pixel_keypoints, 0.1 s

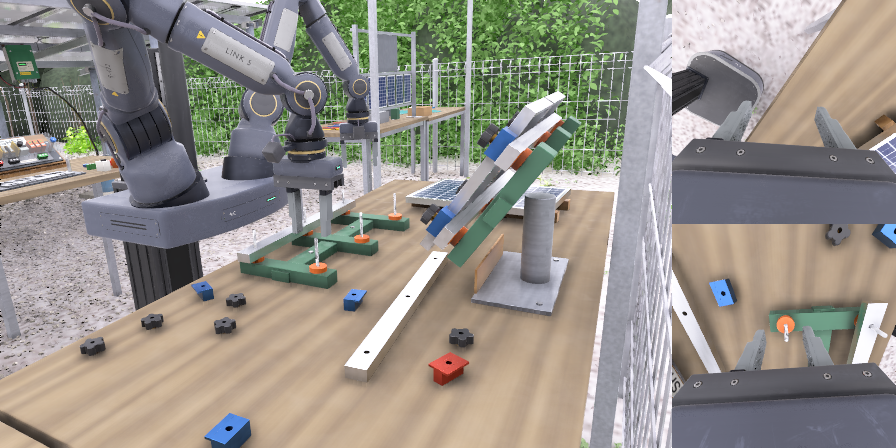R -42 5 862, 5 96 29, -89 -9 44, 46. L 73 -186 1512, 6 96 29, 100 -6 -3, 80. Base. Camera 362, -5 -96 -29

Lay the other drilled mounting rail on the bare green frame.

R483409437506520438471515440 L521348500 B500500500
